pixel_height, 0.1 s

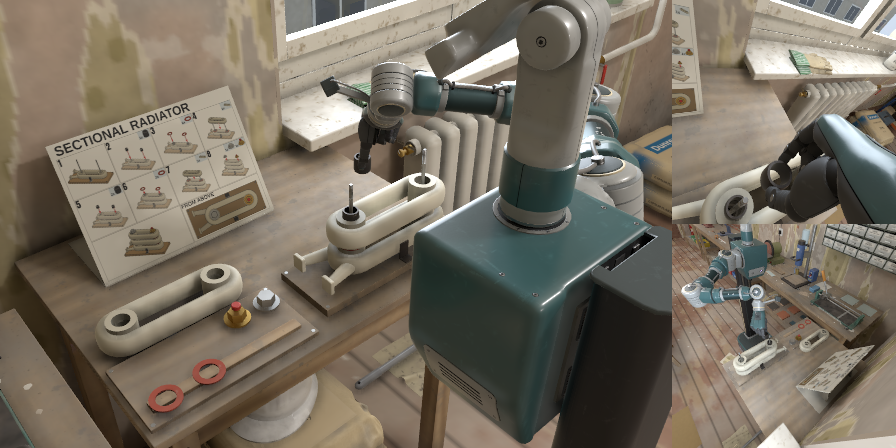R 43 700 1178, -20 98 2, 11 0 99, 17, tips 15 23 124, 15 66 125, 7 45 63, -10 42 56, -22 42 51. Base. Camera 941, -1 59 81, 100 1 0

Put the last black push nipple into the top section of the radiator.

R385146241501498499485t501516496i502486496m500500500r500500500l501500500 B500500500
